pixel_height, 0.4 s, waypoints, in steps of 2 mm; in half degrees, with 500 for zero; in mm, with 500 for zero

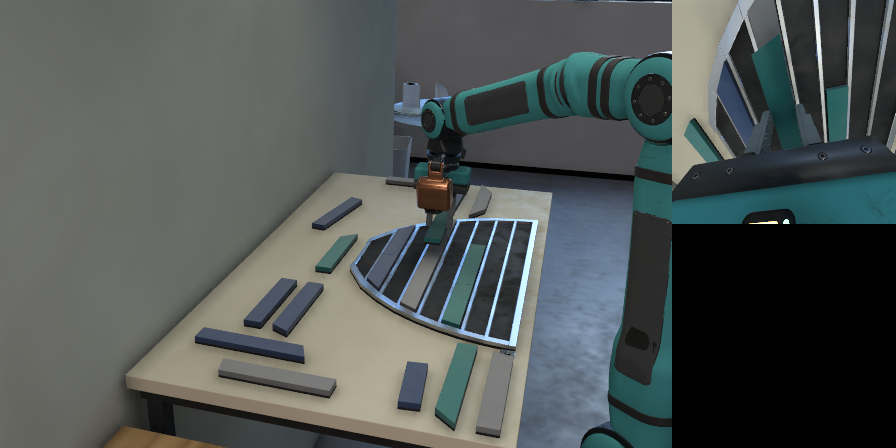R 218 584 1476, -2 100 0, 95 2 -30, 32. Camera 1449, 0 37 93, 100 1 0

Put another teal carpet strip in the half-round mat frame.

R478216427501500499490
